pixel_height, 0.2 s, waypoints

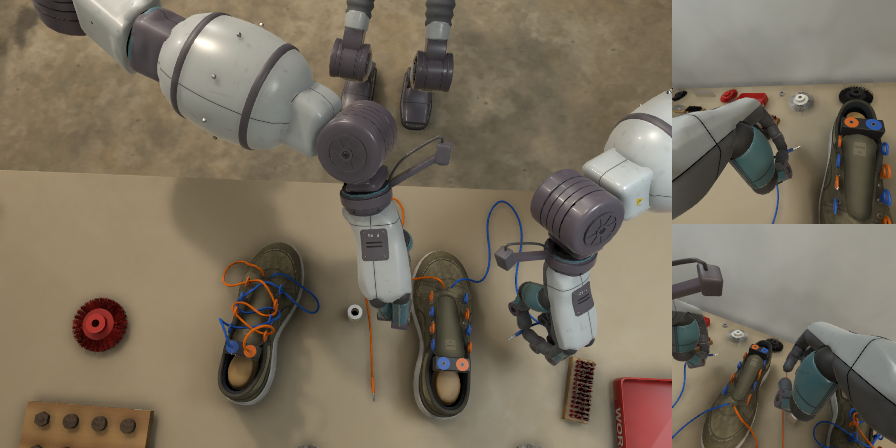R 84 856 138, 25 95 -18, -8 -16 -98, 3, tips 24 41 133, 27 75 135, 8 54 93. L 277 931 93, -24 97 -6, -53 -8 84, 0, tips 25 -48 133, 28 -66 136, 9 -56 79. Base. Camera 1023, -1 96 27, 100 1 0

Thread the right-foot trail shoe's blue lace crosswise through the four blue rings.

R422290145497504508499t500500500i500500500m500500500 L516315088506530505500t501491496i501509495m500500500 B500500500
